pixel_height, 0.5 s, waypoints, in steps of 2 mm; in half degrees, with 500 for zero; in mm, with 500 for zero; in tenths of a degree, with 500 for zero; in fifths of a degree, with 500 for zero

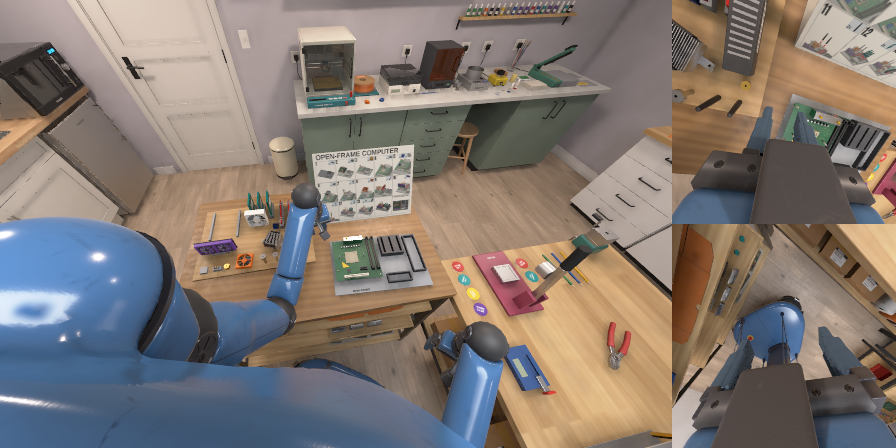R 317 749 96, 0 100 0, 82 0 -58, 94. L -63 647 483, 8 97 24, 95 -15 27, 33. Base. Head 20 52. Camera 1639, 0 79 61, 100 0 0

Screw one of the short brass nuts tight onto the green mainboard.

R444355446 L300230483500499501500 B500500500 E499500
